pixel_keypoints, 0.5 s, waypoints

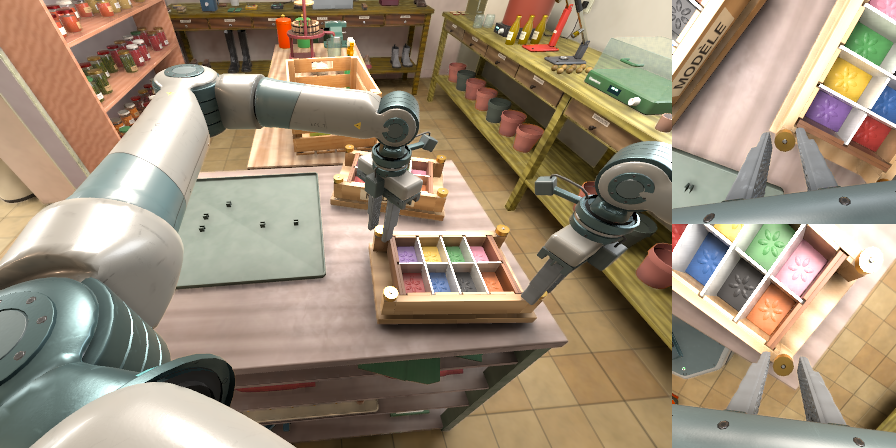R 377 123 551, 0 71 71, 86 -36 35, 39. L 99 13 664, 0 71 71, 60 57 -57, 34. Base. Head 34 45. Camera 1408, 0 -71 -71

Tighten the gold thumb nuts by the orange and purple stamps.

R737534499690608498710587498 L549444499554503531532511466 B500500499
